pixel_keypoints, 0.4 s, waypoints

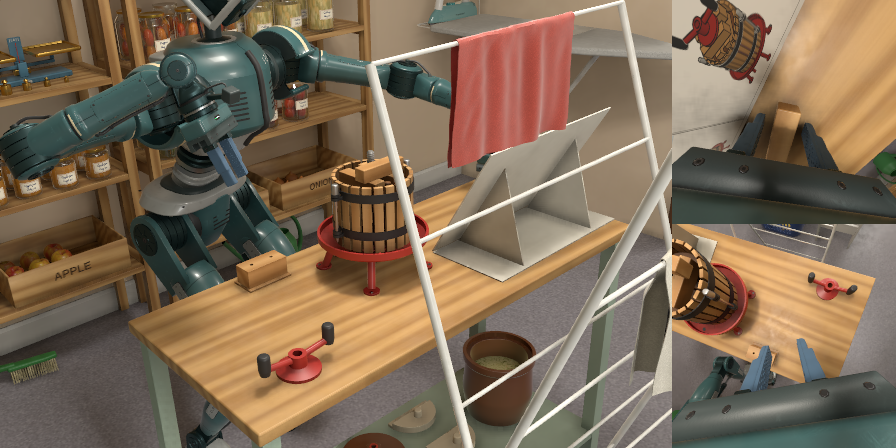R -183 -90 1369, 44 86 26, -30 42 -86, 36. L 404 -59 1856, 4 91 42, -84 -20 51, 52. Base. Camera 768, -5 -91 -42

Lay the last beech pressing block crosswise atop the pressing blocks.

R367337500405417500393433500 L664395500656462495667466506 B500500500
